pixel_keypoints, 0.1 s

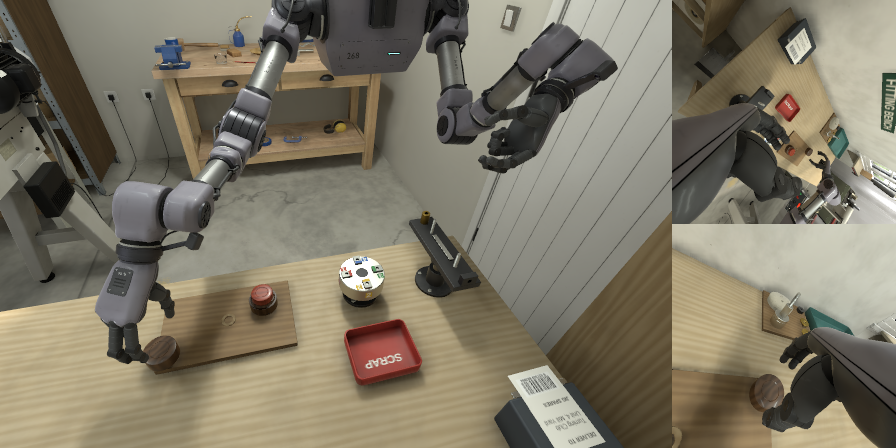R -314 188 564, -1 76 65, -23 63 -74, 69, tips 15 5 124, 24 88 125, 5 89 125, -11 40 66, -27 38 59. L 268 -143 562, -96 17 -23, -9 -95 -31, 50, tips 15 -14 124, 23 -79 125, 5 -79 126, -11 -40 66, -27 -38 59. Base. Camera 600, 2 -76 -65

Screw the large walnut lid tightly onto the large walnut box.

R290606513334637513299708507t500500500i500500500r500500500l500500499 L709364500654341499652407502t500501500i500500500m500500500r500500500l500500500 B500500500
